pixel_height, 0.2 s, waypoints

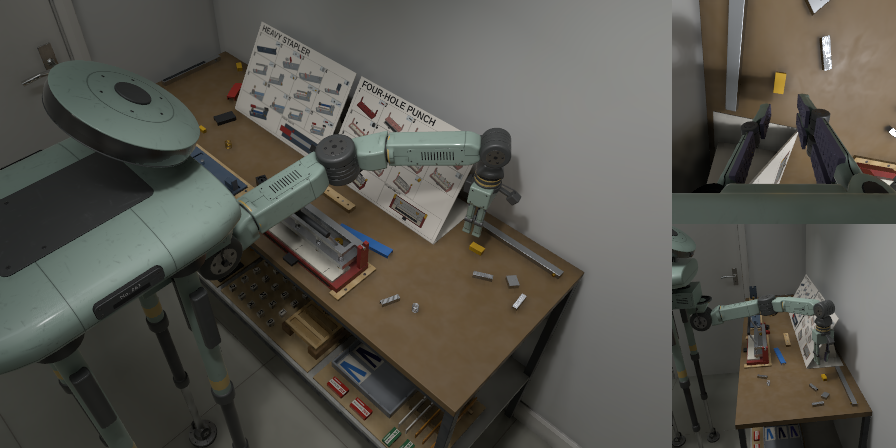R 357 1096 1031, -1 100 0, -52 -1 -85, 33. Base. Camera 1201, 0 73 68, 100 0 0

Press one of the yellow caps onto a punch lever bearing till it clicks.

R479237051500514499500 B500499500
